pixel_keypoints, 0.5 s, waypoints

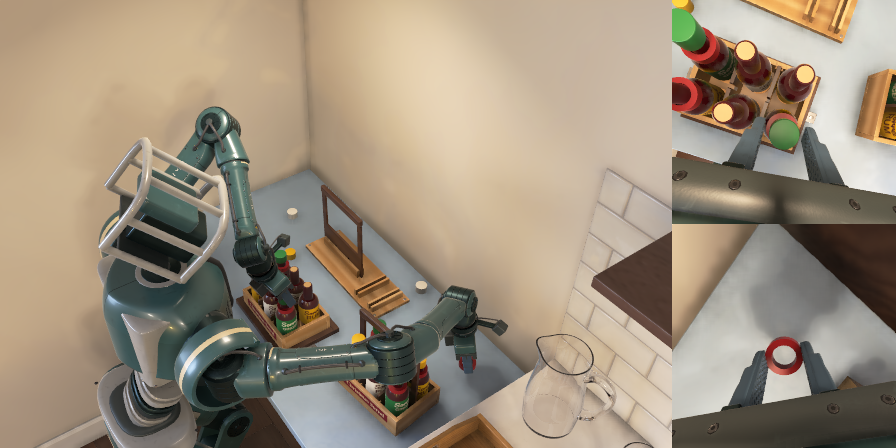R 312 324 1716, 20 74 64, -7 66 -75, 38. L -126 174 1748, 30 54 79, 65 48 -58, 43. Base. Camera 1440, -2 -75 -66

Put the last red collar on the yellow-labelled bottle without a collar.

R584602514590640511590665515 L429547495454595495438575495 B500500500
